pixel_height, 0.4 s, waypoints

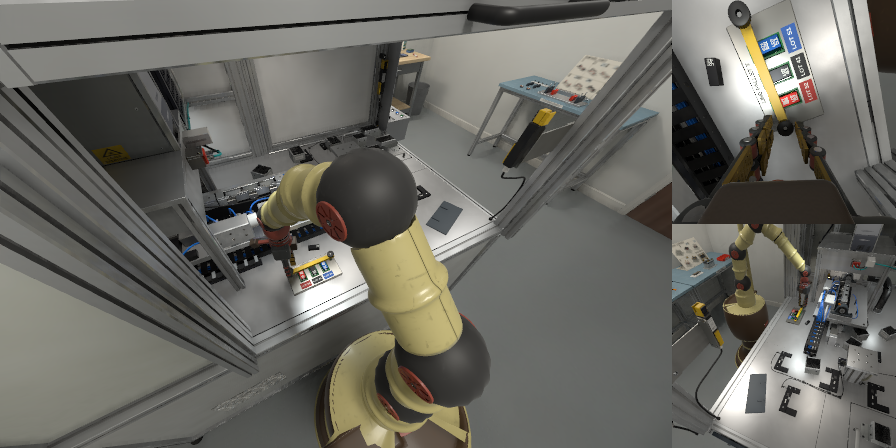R -169 725 418, 1 100 0, 14 0 -99, 36. Base. Camera 800, 0 75 66, 100 0 0

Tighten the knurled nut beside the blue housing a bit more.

R296260099499419500505 B500500500
